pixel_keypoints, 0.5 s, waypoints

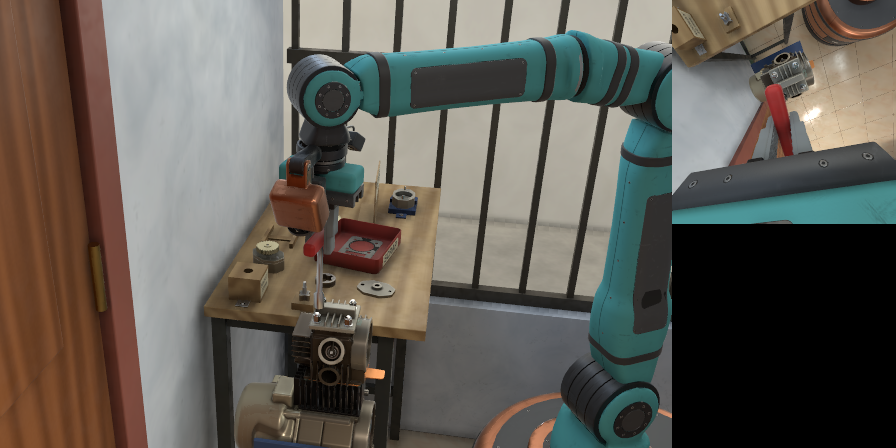R -23 27 1078, -3 91 42, 94 17 -29, 18. Base. Camera 712, 3 -91 -42

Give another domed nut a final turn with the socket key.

R484421505477538494487533515 B500500500
